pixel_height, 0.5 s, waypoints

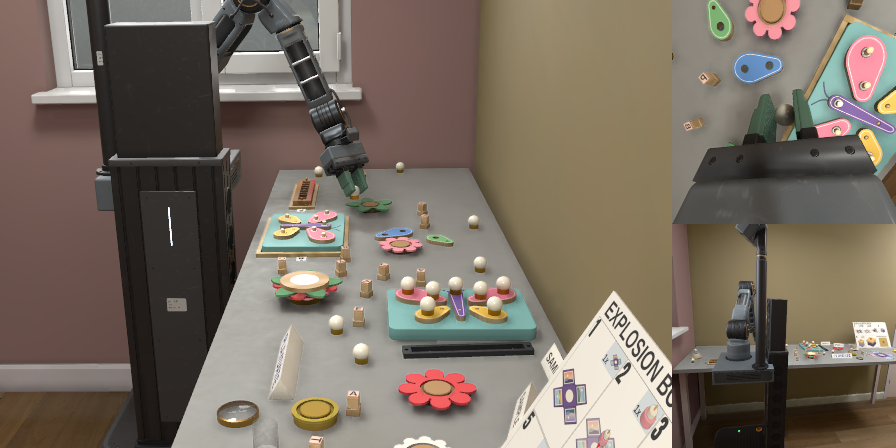R 37 503 1851, 33 80 -51, -84 1 -54, 23. Base. Camera 612, -1 30 95, 100 2 0

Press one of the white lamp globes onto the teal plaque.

R324202086500509500491 B500500500
